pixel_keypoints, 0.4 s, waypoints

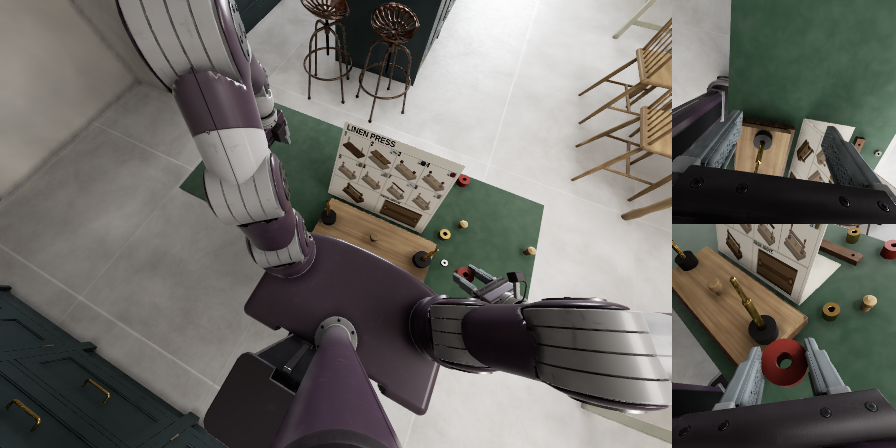R 386 151 671, -32 -37 87, 90 -40 16, 47. L -177 -215 669, 0 36 93, 44 -84 32, 92. Base. Camera 856, 0 -36 -93

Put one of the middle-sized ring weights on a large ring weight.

R671589422618561429633544432 L428344501450372501430413501 B500500500
